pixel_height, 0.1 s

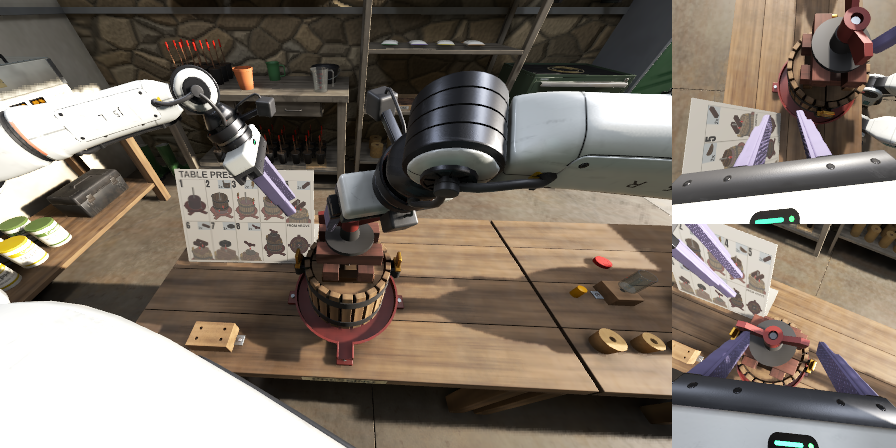R 50 278 300, -12 82 56, 98 -1 22, 115. L -110 327 407, 41 91 7, 16 0 -99, 43. Base. Camera 616, 0 70 72, 100 0 0

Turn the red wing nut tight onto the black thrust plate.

R360215335501499500500 L288202289
